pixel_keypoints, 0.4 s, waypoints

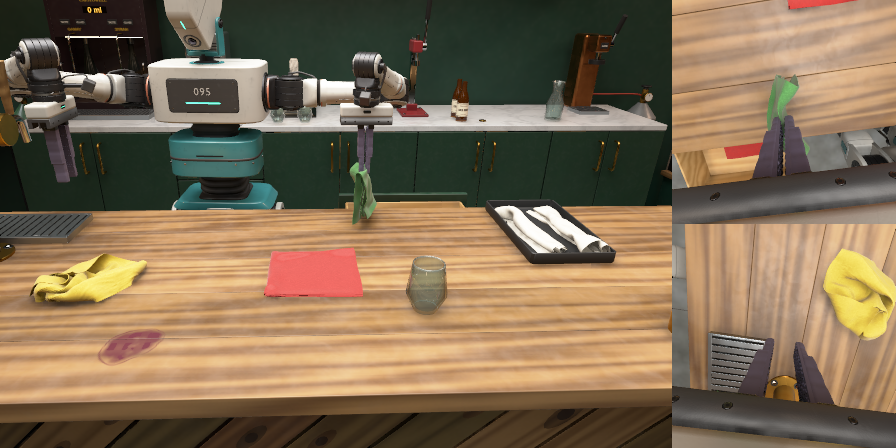R -611 -113 1120, 0 91 41, 5 41 -91, 29. L 74 -147 1297, -1 91 40, -100 1 -5, 4. Base. Camera 1463, 1 -91 -40

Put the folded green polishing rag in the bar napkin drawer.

R220346500 L577339554568403552580403552 B500500500
